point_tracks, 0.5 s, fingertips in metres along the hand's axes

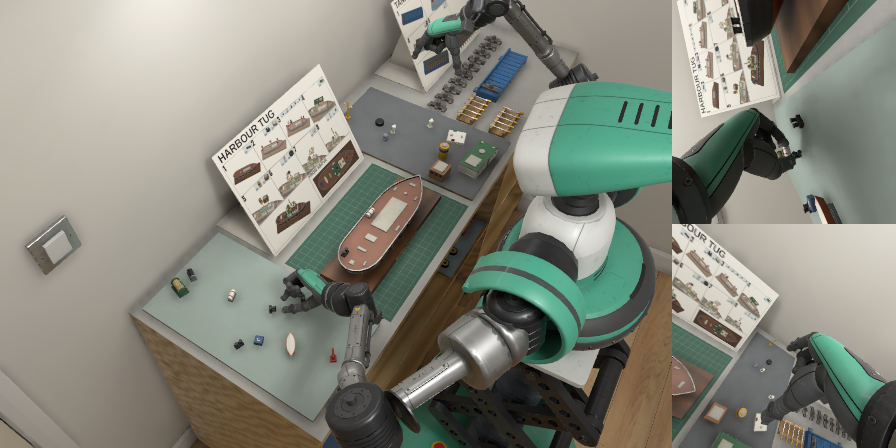R 241 -387 1381, -1 64 77, -83 -43 34, 72, tips 15 -12 123, 15 105 124, 6 44 74, -9 40 66, -21 39 60. L -111 177 1298, -80 47 38, 16 76 -63, 7, tips 15 -31 125, 15 -62 125, 6 -43 75, -10 -41 66, -22 -39 60. Base. Camera 1155, 0 -64 -77
0: (443.5, 16.3, 1.288)
1: (452.8, 68.4, 1.365)
2: (418.6, 55.5, 1.396)
3 thumb: (0.015, -0.012, 0.123)
4 index: (0.015, 0.105, 0.124)
5 middle: (0.006, 0.044, 0.074)
6 ring: (-0.009, 0.040, 0.066)
7 little: (-0.021, 0.039, 0.060)
10: (327.7, 278.1, 1.253)
11: (286.3, 306.4, 1.290)
12: (285.1, 296.4, 1.306)
13 thumb: (0.015, -0.031, 0.125)
14 index: (0.015, -0.062, 0.125)
15 middle: (0.006, -0.043, 0.075)
16 ring: (-0.010, -0.041, 0.066)
17 little: (-0.022, -0.039, 0.060)
base: (0.000, 0.000, 0.000)

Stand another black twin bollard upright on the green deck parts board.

0: (443.4, 16.1, 1.288)
1: (452.7, 68.3, 1.365)
2: (418.6, 55.4, 1.396)
4 index: (0.015, 0.106, 0.124)
5 middle: (0.006, 0.044, 0.075)
6 ring: (-0.010, 0.040, 0.067)
10: (318.5, 284.0, 1.262)
11: (277.8, 311.8, 1.300)
12: (276.7, 301.7, 1.317)
14 index: (0.016, -0.062, 0.126)
17 little: (-0.021, -0.040, 0.060)
